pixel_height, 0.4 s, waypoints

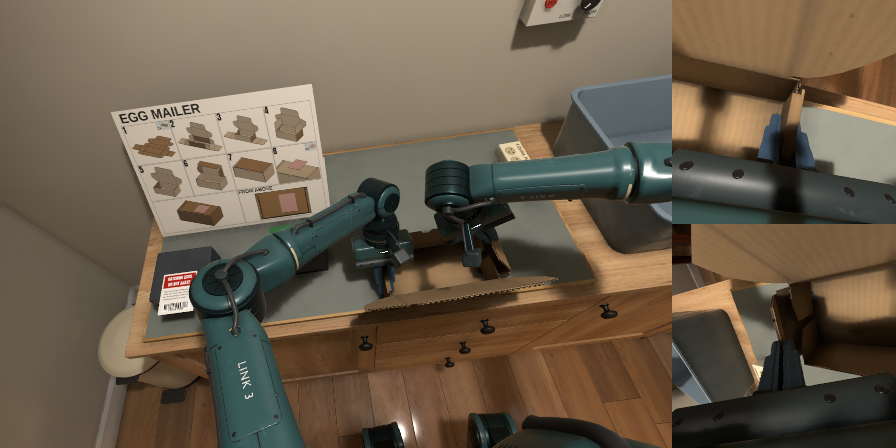R 238 574 319, 54 84 8, -83 54 -12, 2. L 47 680 267, 6 89 -44, -99 1 -12, 10. Base. Camera 718, -7 85 53, 100 8 0

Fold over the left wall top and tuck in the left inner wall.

R486236138499499504542 L384288029495500499499 B500500500
